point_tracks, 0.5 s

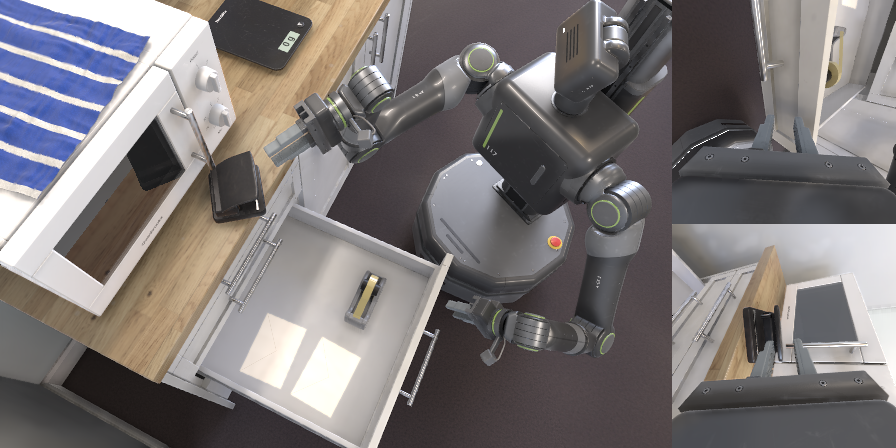R -110 -126 883, -83 56 0, -24 -35 -90, 28. L 296 213 1211, -58 -8 81, -57 -67 -48, 28. Camera 1276, 1 -42 -91
0: (329.1, 116.1, 0.883)
1: (279.0, 159.6, 0.905)
2: (269.6, 146.9, 0.862)
10: (495.2, 320.7, 1.114)
11: (449.8, 303.2, 1.199)
12: (458.5, 314.4, 1.222)

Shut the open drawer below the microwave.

0: (329.0, 116.1, 0.883)
1: (278.9, 159.6, 0.905)
2: (269.5, 146.9, 0.862)
10: (490.1, 318.1, 1.116)
11: (445.2, 300.7, 1.201)
12: (453.9, 312.0, 1.224)
